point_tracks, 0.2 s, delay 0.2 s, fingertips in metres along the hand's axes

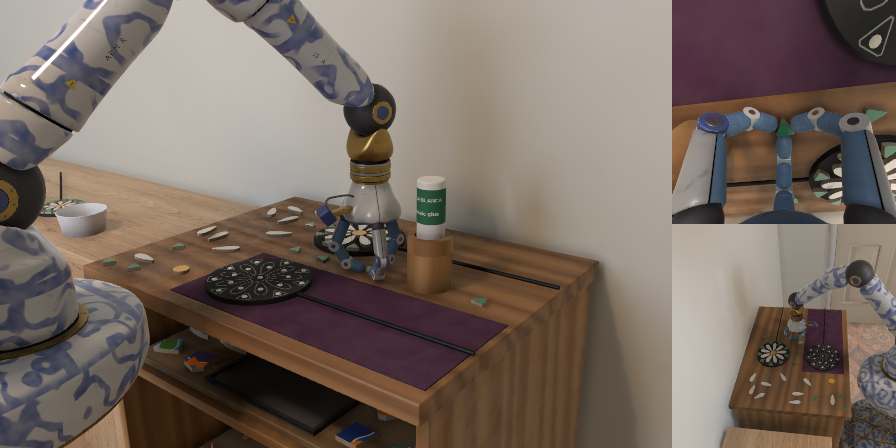R 54 76 1029, 3 95 32, -23 -30 93, 17, tips 0 -17 132, 14 8 132, -14 8 132. Base. Camera 391, -3 -95 -31
0: (369.6, 197.5, 0.991)
1: (373.7, 277.1, 1.011)
2: (367.0, 268.0, 1.046)
3 thumb: (0.000, -0.017, 0.132)
4 index: (0.014, 0.008, 0.132)
5 middle: (-0.014, 0.008, 0.132)
base: (0.000, 0.000, 0.000)

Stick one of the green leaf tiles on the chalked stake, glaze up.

0: (369.7, 199.1, 0.992)
1: (372.8, 277.4, 1.017)
2: (367.7, 270.6, 1.043)
3 thumb: (0.000, -0.014, 0.132)
4 index: (0.010, 0.006, 0.133)
5 middle: (-0.010, 0.006, 0.133)
